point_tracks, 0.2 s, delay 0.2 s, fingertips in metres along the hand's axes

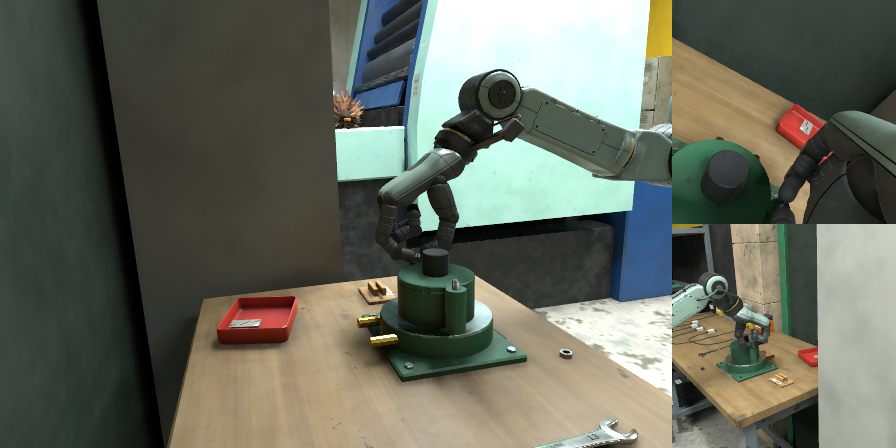R 115 53 658, 6 99 10, -100 7 -6, 1, tips 22 41 128, 25 67 131, 8 53 77, -14 50 69. Camera 1110, -5 -98 -21
0: (411.0, 176.6, 0.646)
1: (421.6, 259.4, 0.659)
2: (407.6, 260.4, 0.658)
3 thumb: (0.022, 0.041, 0.128)
4 index: (0.025, 0.067, 0.131)
5 middle: (0.008, 0.053, 0.077)
6 ring: (-0.014, 0.050, 0.069)

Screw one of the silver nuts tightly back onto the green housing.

0: (417.4, 177.1, 0.645)
1: (422.8, 261.0, 0.655)
2: (409.2, 259.8, 0.664)
3 thumb: (0.023, 0.047, 0.126)
4 index: (0.026, 0.059, 0.127)
5 middle: (0.008, 0.054, 0.076)
6 ring: (-0.014, 0.052, 0.068)
